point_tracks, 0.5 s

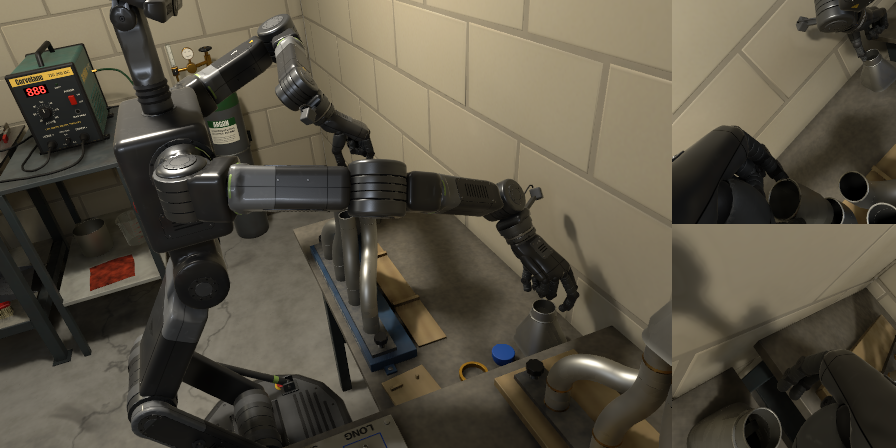R 429 144 1041, 13 83 54, 66 33 -68, 65, tips 15 7 124, 24 87 125, 6 87 125, -10 40 66, -22 39 59. L 47 -131 1172, 13 83 54, -99 14 2, 19, tips 14 -22 124, 14 -69 125, 6 -45 63, -11 -43 56, -22 -42 51. Base. Camera 876, -13 -83 -53
0: (550.6, 246.1, 0.976)
1: (526.1, 284.9, 1.070)
2: (565.3, 302.8, 1.012)
3: (0.015, 0.007, 0.124)
4: (0.024, 0.087, 0.125)
5: (0.006, 0.087, 0.125)
6: (-0.010, 0.040, 0.066)
7: (-0.022, 0.039, 0.059)
10: (349.2, 116.7, 1.108)
11: (347.0, 167.3, 1.172)
12: (364.0, 164.8, 1.172)
13: (0.014, -0.022, 0.124)
14: (0.014, -0.069, 0.125)
15: (0.006, -0.045, 0.063)
16: (-0.011, -0.043, 0.056)
17: (-0.022, -0.042, 0.051)
base: (0.000, 0.000, 0.000)

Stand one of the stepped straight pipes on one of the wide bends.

0: (550.6, 246.1, 0.977)
1: (525.9, 285.0, 1.070)
2: (565.4, 302.9, 1.012)
7: (-0.021, 0.039, 0.059)
10: (348.7, 122.6, 1.107)
11: (349.9, 172.1, 1.173)
12: (360.2, 170.6, 1.172)
13: (0.015, -0.042, 0.119)
14: (0.018, -0.049, 0.119)
16: (-0.010, -0.043, 0.056)
